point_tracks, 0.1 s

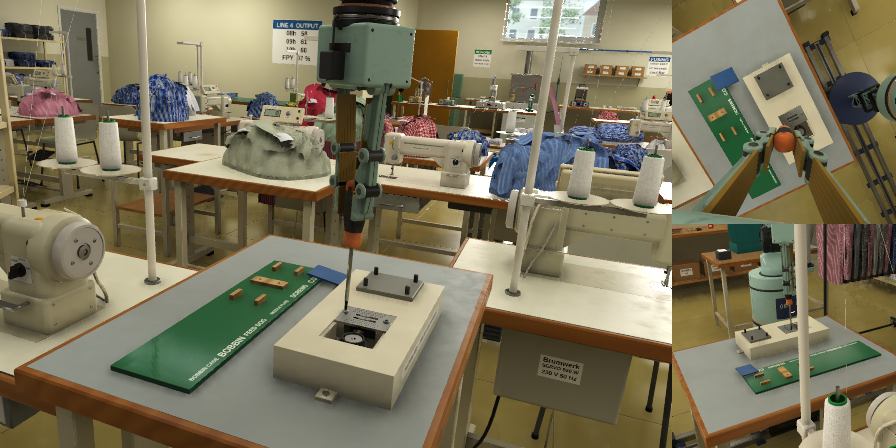R 26 -35 791, -6 96 28, 54 26 -80, 32. Base. Camera 417, 5 -96 -28
0: (358.5, 116.0, 0.758)
1: (343.2, 195.2, 0.812)
2: (363.3, 203.2, 0.770)
base: (0.000, 0.000, 0.000)

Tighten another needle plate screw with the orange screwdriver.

0: (357.7, 116.0, 0.758)
1: (346.8, 197.9, 0.797)
2: (357.9, 200.4, 0.786)
